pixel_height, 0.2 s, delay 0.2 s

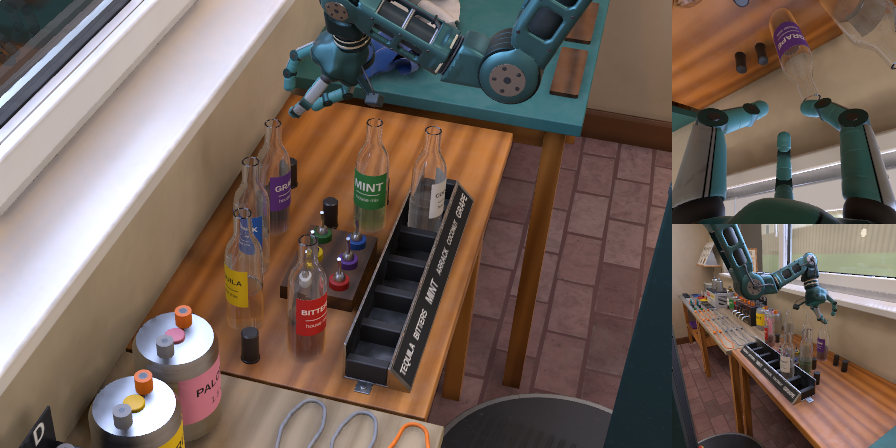R -30 927 1557, -54 82 21, -83 -46 -32, 44, tips 0 -30 152, 27 16 152, -26 15 153. Base. Camera 1174, 2 60 80, 100 -3 0

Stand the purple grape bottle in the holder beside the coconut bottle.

R297096254512471484501t500500500i500500500m499501500 B500500500
